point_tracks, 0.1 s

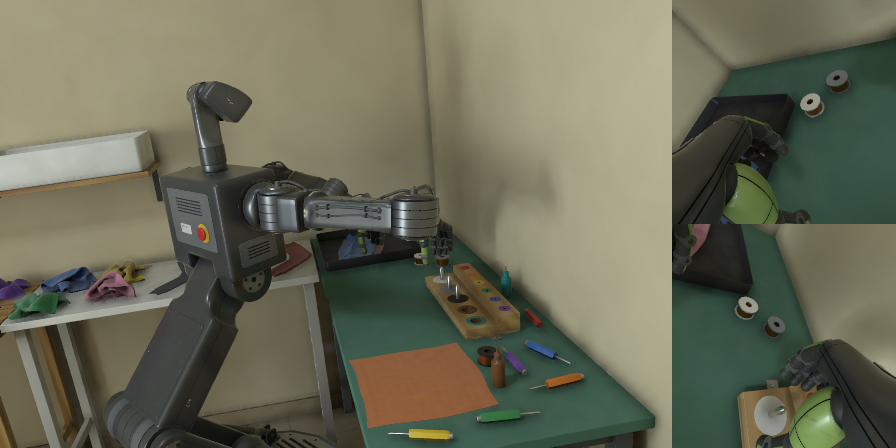R 263 88 1561, 7 94 32, 48 -32 82, 63, tips 16 7 124, 21 86 125, 4 86 125, -12 86 122, -27 88 109. L 109 64 1697, 19 95 24, -64 31 -70, 62, tips 15 -9 124, 21 -85 125, 4 -86 125, -13 -86 122, -27 -88 109. Base. Camera 663, -12 -95 -29
0: (429.2, 213.7, 1.522)
1: (424.9, 260.4, 1.526)
2: (435.0, 249.5, 1.595)
3: (0.016, 0.007, 0.124)
4: (0.021, 0.086, 0.125)
5: (0.004, 0.086, 0.125)
6: (-0.012, 0.086, 0.122)
7: (-0.027, 0.088, 0.109)
10: (364.0, 206.1, 1.669)
11: (363.1, 248.9, 1.669)
12: (379.2, 239.9, 1.726)
13: (0.015, -0.009, 0.124)
14: (0.021, -0.085, 0.125)
15: (0.004, -0.086, 0.125)
16: (-0.013, -0.086, 0.122)
17: (-0.027, -0.088, 0.109)
base: (0.000, 0.000, 0.000)

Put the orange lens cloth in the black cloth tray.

0: (429.1, 213.6, 1.522)
1: (424.8, 260.4, 1.527)
2: (435.0, 249.4, 1.595)
3: (0.015, 0.007, 0.125)
4: (0.021, 0.085, 0.125)
10: (364.2, 207.1, 1.662)
11: (363.3, 250.0, 1.662)
12: (379.4, 240.9, 1.720)
13: (0.015, -0.008, 0.124)
14: (0.021, -0.084, 0.125)
15: (0.004, -0.085, 0.125)
16: (-0.012, -0.086, 0.122)
